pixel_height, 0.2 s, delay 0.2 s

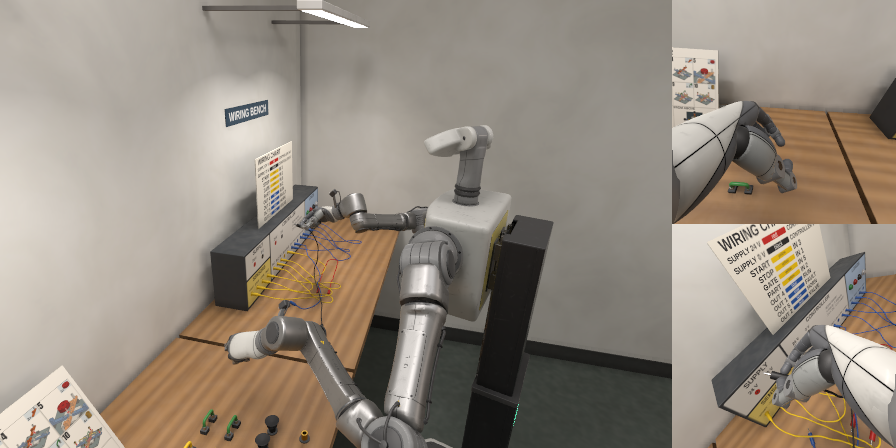R -120 616 1501, -79 51 -33, -30 15 94, 0, tips 18 40 122, 19 61 124, 7 48 68, -11 47 60. L -221 748 929, -5 80 60, 100 0 8, 12, tips 17 -31 122, 18 -71 123, 7 -46 80, -11 -43 71. Base. Camera 932, 1 37 93, 100 -2 0

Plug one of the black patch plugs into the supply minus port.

R290248215502539467500t500512495i502489495m500501501r500499500 L247351184500500500499t500500500i500501500m500500500r500500499 B500500500
